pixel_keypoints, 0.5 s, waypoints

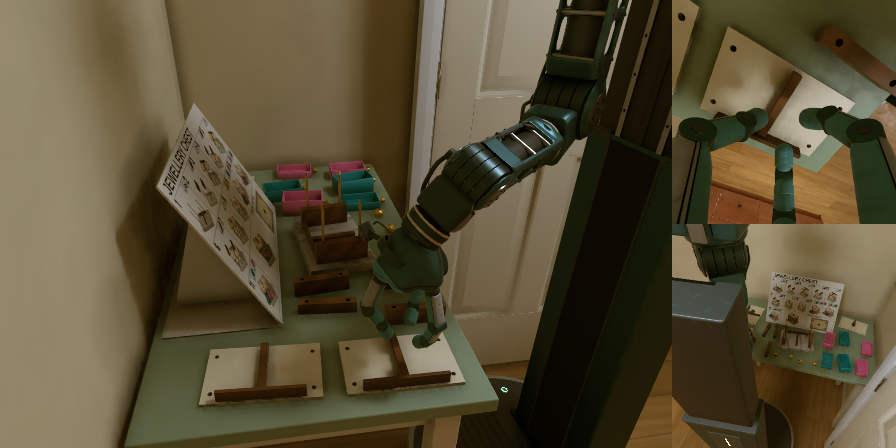R 100 149 682, 1 87 49, 99 -7 10, 34, tips 0 -26 152, 22 13 153, -22 13 152. Base. Camera 1331, -1 -87 -49

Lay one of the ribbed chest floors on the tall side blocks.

R572589535551689532582685531t500500500i499500499m500500500 B500500500
